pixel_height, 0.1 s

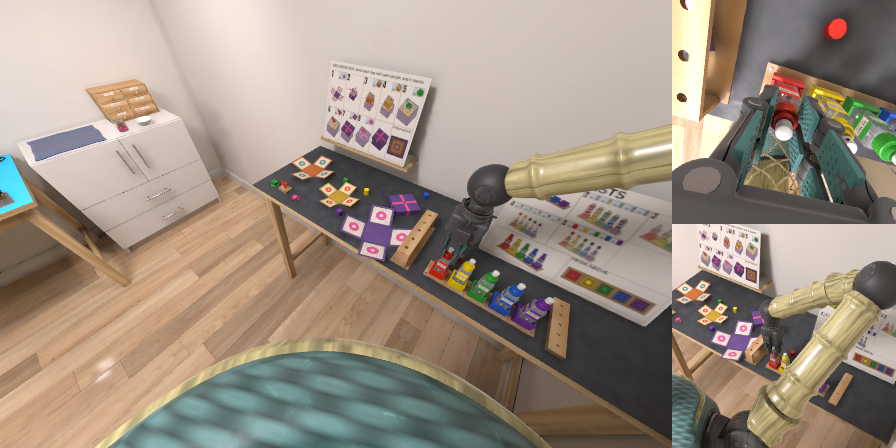R 320 512 375, 0 100 0, 80 0 -61, 23. Camera 623, 0 73 69, 100 0 0

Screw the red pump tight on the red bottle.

R448252108500556500477
